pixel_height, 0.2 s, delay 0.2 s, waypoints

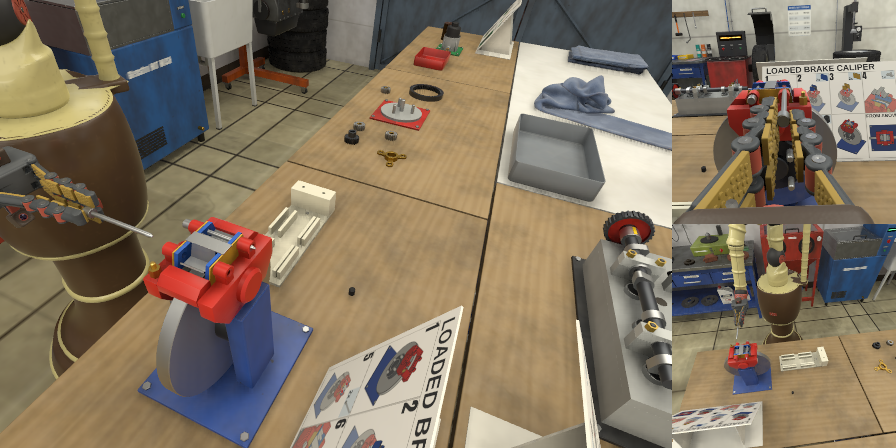R -312 327 384, 93 0 -38, -38 0 -93, 10. Base. Camera 605, 4 65 76, 100 -7 0

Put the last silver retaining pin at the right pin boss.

R090217264500502500490 B500500500
